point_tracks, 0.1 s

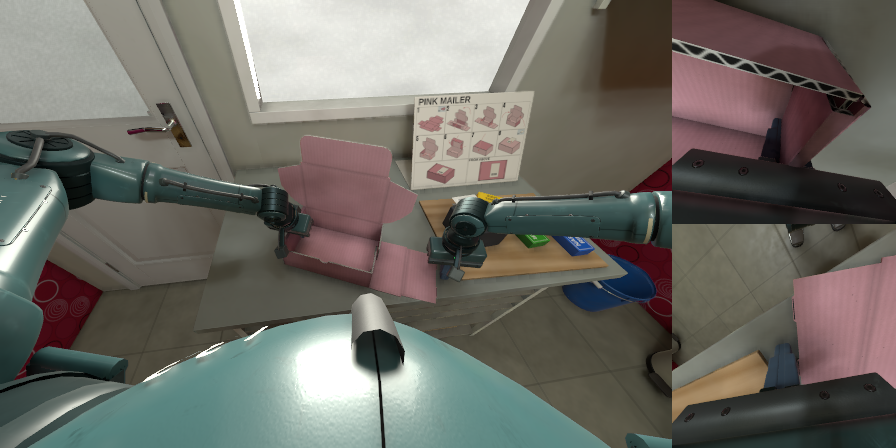R 281 129 580, 12 68 72, -97 -6 21, 0. L -108 26 661, 11 32 94, -97 -19 17, 10. Base. Head 7 49. Camera 532, 0 -66 -75
0: (456.4, 244.5, 0.493)
1: (447.8, 273.4, 0.578)
2: (439.5, 272.5, 0.582)
10: (285.4, 218.2, 0.548)
11: (293.5, 230.9, 0.663)
12: (303.0, 232.9, 0.658)
base: (0.000, 0.000, 0.000)
head: (0.130, 0.849)

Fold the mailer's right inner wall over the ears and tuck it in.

0: (453.5, 243.2, 0.500)
1: (445.3, 272.0, 0.585)
2: (437.1, 271.2, 0.589)
10: (285.4, 222.6, 0.561)
11: (293.6, 233.7, 0.677)
12: (302.6, 235.6, 0.672)
head: (0.132, 0.849)
